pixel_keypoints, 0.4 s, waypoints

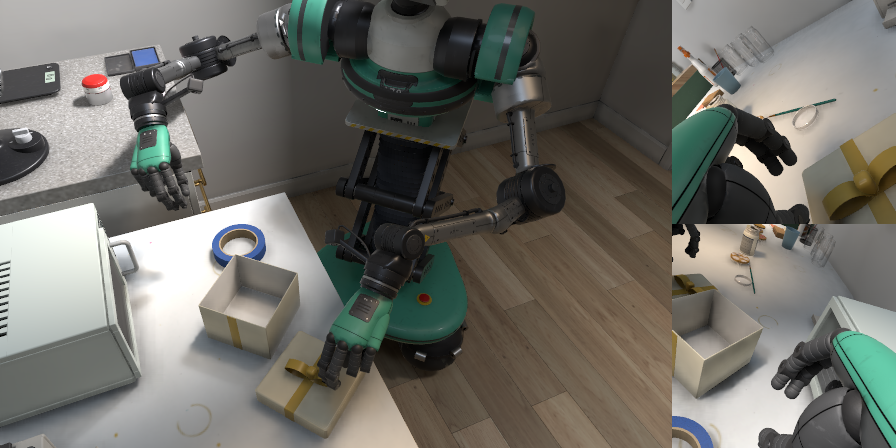R -293 -52 993, 29 81 51, -1 54 -84, 33, tips 15 23 124, 23 71 125, 7 71 125, -10 40 66, -22 39 60. L 5 227 820, -16 87 46, 47 -34 81, 33, tips 15 -23 124, 23 -71 125, 6 -71 125, -10 -40 66, -22 -39 60. Camera 827, 0 -72 -70

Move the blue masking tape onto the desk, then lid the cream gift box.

R316374500t500500500i500499500m500499500r500500499l500500500 L491616545488691539473716546t500500500i500500500m500500500r500500499l500500500
